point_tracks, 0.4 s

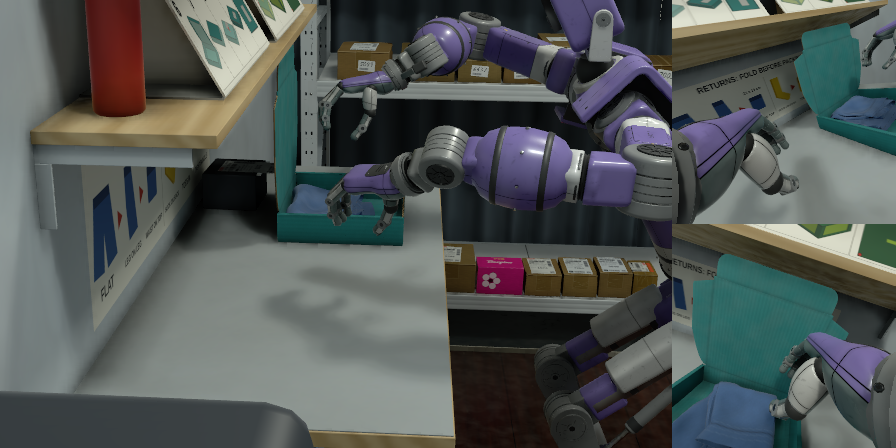R 11 -188 2033, -36 93 3, -93 -36 3, 43, tips 15 18 124, 21 76 125, 4 76 125, -12 77 122. L 42 -8 1643, -16 72 67, 87 43 -26, 43, tips 15 -18 125, 21 -76 126, 4 -76 126, -13 -77 122. Base. Camera 655, 1 -94 -33
0: (362.1, 70.7, 2.029)
1: (355.5, 133.4, 2.032)
2: (325.5, 122.1, 2.034)
3: (0.015, 0.018, 0.124)
4: (0.021, 0.076, 0.125)
5: (0.004, 0.076, 0.125)
6: (-0.012, 0.077, 0.122)
10: (375.2, 160.7, 1.563)
11: (378.5, 226.7, 1.635)
12: (344.0, 209.8, 1.651)
13: (0.015, -0.018, 0.125)
14: (0.021, -0.076, 0.126)
15: (0.004, -0.076, 0.126)
16: (-0.013, -0.077, 0.122)
base: (0.000, 0.000, 0.000)

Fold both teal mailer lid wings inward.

0: (360.9, 66.4, 2.064)
1: (356.0, 127.1, 2.052)
2: (326.2, 117.0, 2.056)
3: (0.015, 0.018, 0.125)
6: (-0.012, 0.076, 0.122)
10: (364.7, 154.4, 1.570)
11: (369.6, 214.7, 1.653)
12: (332.8, 204.2, 1.656)
14: (0.021, -0.075, 0.126)
15: (0.004, -0.075, 0.126)
16: (-0.013, -0.076, 0.122)
